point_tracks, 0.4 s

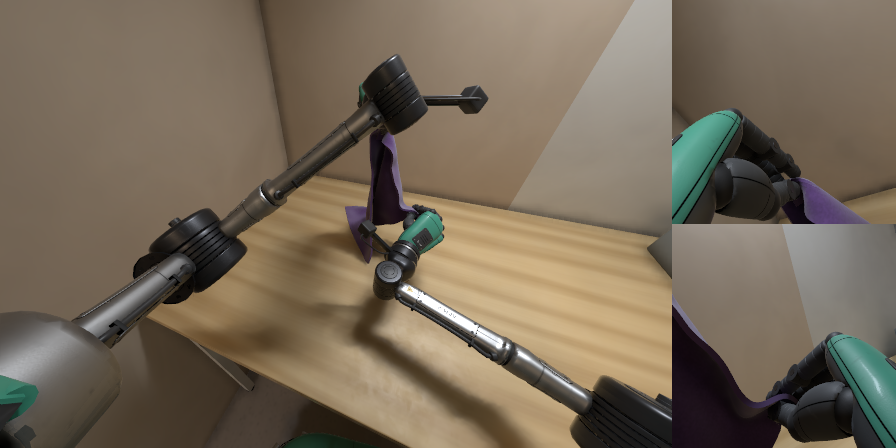R 199 -32 560, 14 -39 91, 81 -49 -33, 0, tips 16 41 124, 22 51 126, 3 48 125, -12 46 122, -27 48 109. L 102 -207 469, 7 21 98, -6 98 -21, 0, tips 14 -39 125, 22 -54 127, 3 -49 127, -13 -47 122, -28 -49 109. Base. Head 11 34. Camera 505, -2 -75 -66
0: (425.4, 230.6, 0.451)
1: (410.8, 212.3, 0.563)
2: (418.2, 208.2, 0.557)
3: (0.016, 0.041, 0.124)
4: (0.022, 0.051, 0.126)
5: (0.003, 0.048, 0.125)
6: (-0.012, 0.046, 0.122)
7: (-0.027, 0.048, 0.109)
10: (394.8, 75.5, 0.352)
11: (383.7, 128.5, 0.467)
12: (383.8, 120.0, 0.471)
13: (0.014, -0.039, 0.125)
14: (0.022, -0.054, 0.127)
15: (0.003, -0.049, 0.127)
16: (-0.013, -0.047, 0.122)
17: (-0.028, -0.049, 0.109)
base: (0.000, 0.000, 0.000)
head: (0.200, 0.600)

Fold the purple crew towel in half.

0: (441.4, 215.8, 0.425)
1: (416.8, 204.0, 0.541)
2: (423.2, 198.0, 0.536)
3: (0.021, 0.084, 0.098)
4: (0.018, 0.025, 0.112)
5: (0.005, 0.036, 0.118)
6: (-0.012, 0.047, 0.122)
7: (-0.027, 0.049, 0.109)
10: (378.5, 68.9, 0.345)
11: (373.6, 124.4, 0.459)
12: (374.4, 115.9, 0.463)
13: (0.022, -0.084, 0.098)
14: (0.019, -0.026, 0.112)
15: (0.006, -0.034, 0.117)
